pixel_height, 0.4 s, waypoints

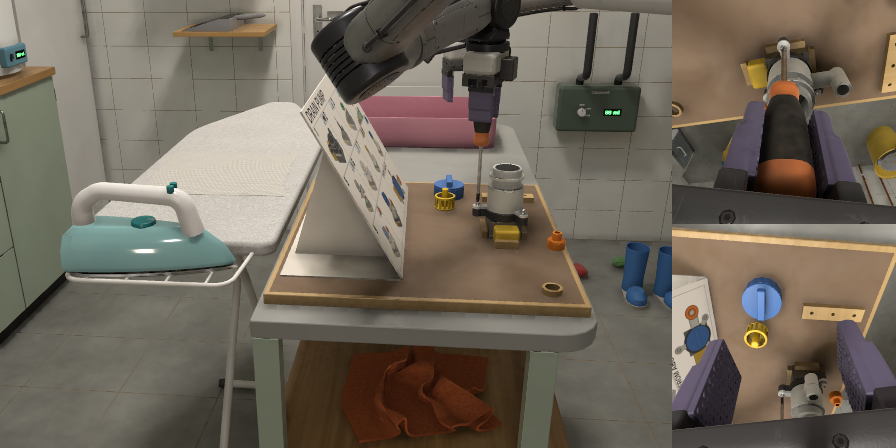R 258 305 1433, 0 100 0, 99 0 14, 70. L 245 287 1199, 0 100 0, 45 0 89, 29. Base. Camera 523, -1 38 93, 100 1 0

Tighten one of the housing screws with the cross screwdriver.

R467093217 L483113232500441501471 B500500500
